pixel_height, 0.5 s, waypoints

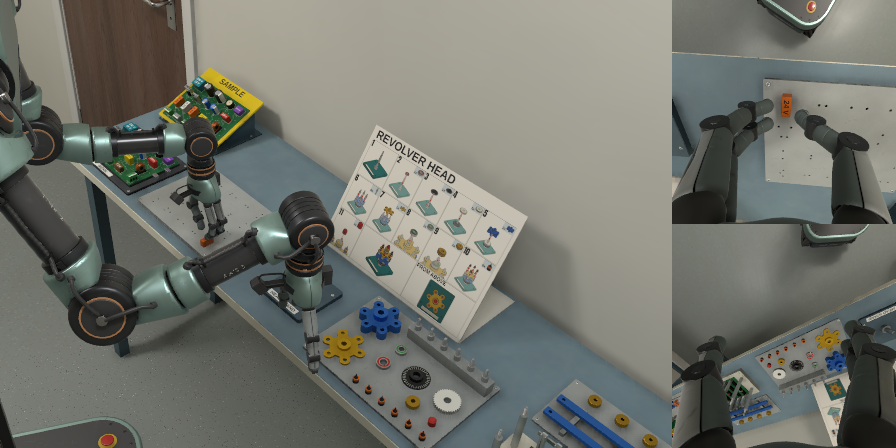R -1 1002 928, 0 100 0, -30 0 95, 126, tips 0 -75 146, 12 74 147, -12 74 147. L -223 1197 1408, 3 100 -5, -68 6 73, 23, tips 0 21 145, 12 -19 147, -12 -19 147. Base. Camera 1245, 4 64 77, 100 -6 0

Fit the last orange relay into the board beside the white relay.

R300329243500500500500 L205231034501501499499t500500500i500500500m500500500 B500500500
